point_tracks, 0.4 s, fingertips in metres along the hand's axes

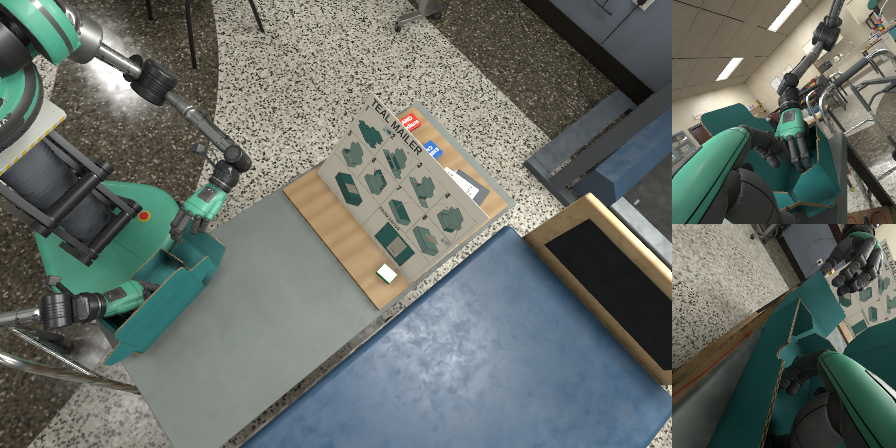R -479 205 1074, 12 53 84, 69 -65 31, 49, tips 15 15 124, 24 79 125, 6 79 125, -10 40 66, -21 39 60. L -375 17 1082, -43 76 49, 33 -37 86, 58, tips 15 -11 125, 24 -83 125, 6 -84 125, -10 -41 66, -22 -39 59. Base. Camera 1141, 12 -37 -92
0: (116.3, 285.3, 0.974)
1: (131.1, 315.0, 1.064)
2: (154.3, 295.3, 1.085)
3 thumb: (0.015, 0.015, 0.124)
4 index: (0.024, 0.079, 0.125)
5 middle: (0.006, 0.079, 0.125)
6 ring: (-0.010, 0.040, 0.066)
7 little: (-0.021, 0.039, 0.060)
10: (198.7, 191.7, 1.023)
11: (195.3, 223.9, 1.116)
12: (175.7, 235.9, 1.049)
13 thumb: (0.015, -0.011, 0.125)
14 index: (0.024, -0.083, 0.125)
15 middle: (0.006, -0.084, 0.125)
16 ring: (-0.010, -0.041, 0.066)
17 little: (-0.022, -0.039, 0.059)
base: (0.000, 0.000, 0.000)

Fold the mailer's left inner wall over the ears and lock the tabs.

0: (118.0, 287.0, 0.985)
1: (133.0, 315.4, 1.076)
2: (154.6, 296.8, 1.097)
3 thumb: (0.018, 0.020, 0.124)
4 index: (0.026, 0.083, 0.126)
6 ring: (-0.010, 0.041, 0.066)
7 little: (-0.021, 0.040, 0.060)
10: (180.8, 202.9, 0.964)
11: (178.9, 235.3, 1.058)
12: (157.7, 248.8, 0.993)
13 thumb: (0.014, -0.014, 0.125)
16 ring: (-0.010, -0.041, 0.065)
17 little: (-0.021, -0.039, 0.059)
